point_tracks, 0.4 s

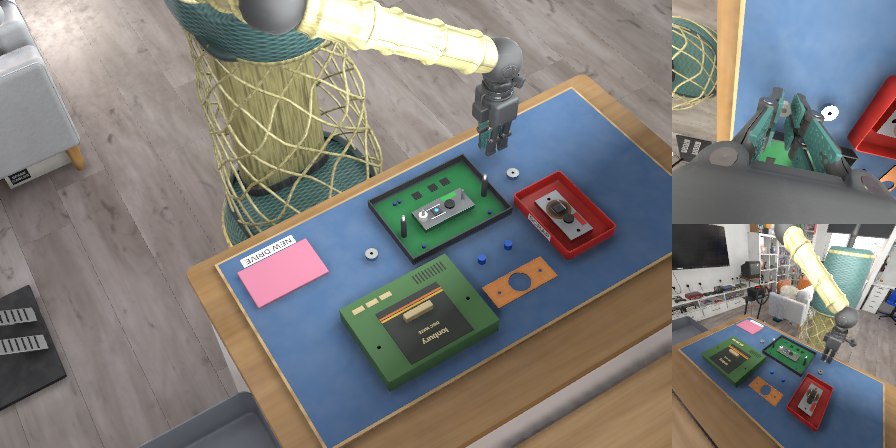R 336 -176 1838, 9 61 79, 48 67 -57, 13. Camera 1429, -9 -61 -79
0: (495.4, 100.1, 1.743)
1: (487.6, 136.0, 1.847)
2: (496.6, 145.4, 1.828)

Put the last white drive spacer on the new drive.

0: (487.8, 91.1, 1.670)
1: (480.7, 129.6, 1.772)
2: (488.5, 137.9, 1.756)
